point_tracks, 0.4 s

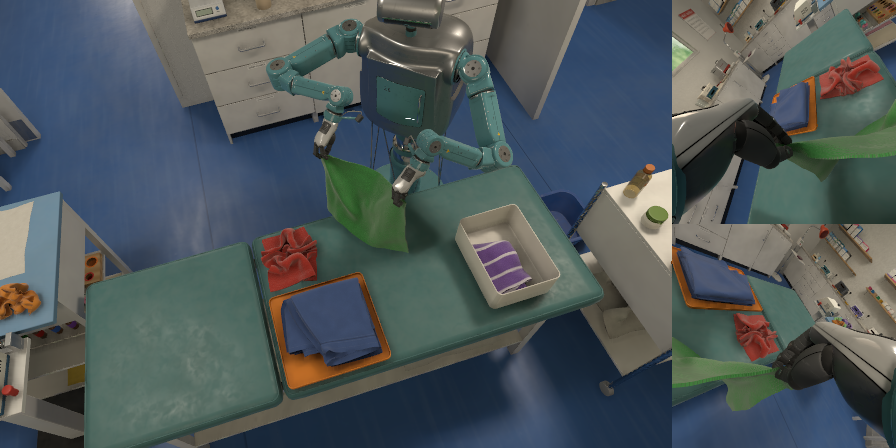R -35 -251 1669, 4 57 82, -68 62 -40, 0, tips 12 45 122, 22 52 125, 3 56 125. L 217 -84 1541, 4 56 82, 67 -62 40, 1, tips 11 -42 122, 17 -59 125, 4 -58 124. Base. Camera 2253, -7 -54 -84
0: (323.2, 129.9, 1.571)
1: (327.2, 152.7, 1.673)
2: (323.4, 155.8, 1.665)
3: (0.012, 0.045, 0.122)
4: (0.022, 0.052, 0.125)
5: (0.003, 0.056, 0.125)
10: (402.6, 174.7, 1.442)
11: (401.5, 196.0, 1.545)
12: (397.6, 199.8, 1.536)
13: (0.011, -0.042, 0.122)
14: (0.017, -0.059, 0.125)
15: (0.004, -0.058, 0.124)
base: (0.000, 0.000, 0.000)

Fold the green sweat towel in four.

0: (309.1, 116.8, 1.547)
1: (314.6, 139.8, 1.651)
2: (311.4, 143.4, 1.642)
3: (0.019, 0.070, 0.109)
4: (0.019, 0.034, 0.116)
5: (0.004, 0.044, 0.120)
10: (408.5, 157.5, 1.420)
11: (407.3, 179.5, 1.525)
12: (404.4, 183.6, 1.516)
13: (0.019, -0.067, 0.110)
14: (0.020, -0.038, 0.116)
15: (0.005, -0.049, 0.120)
